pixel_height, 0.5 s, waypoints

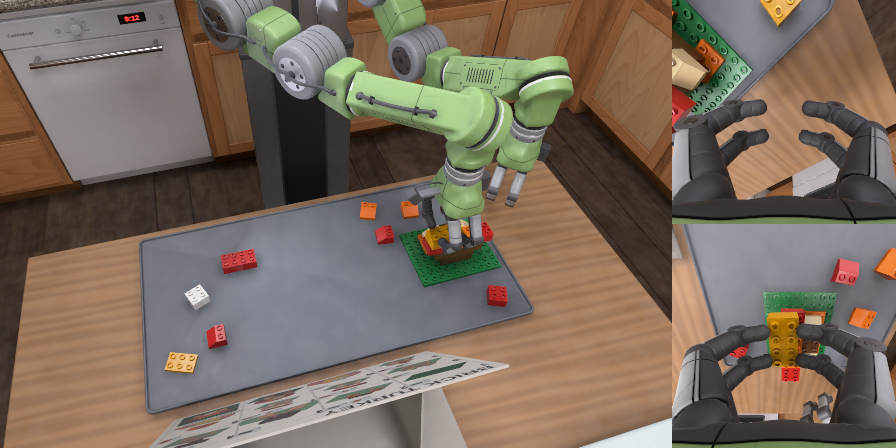R 195 702 570, -1 100 0, -32 -1 95, 25, tips 18 -21 130, 18 20 130, -18 20 130, -18 -21 130. L 340 740 714, -1 100 0, 45 0 89, 34, tips 18 25 131, 18 -25 130, -18 -25 130, -18 25 131. Base. Camera 806, 0 76 65, 100 0 0

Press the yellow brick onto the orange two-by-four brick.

R461224103500503499485t500507497i500490496m500490495r500511495 L506185054501433500501t500500500i500500500m500500500r500500500 B500500500
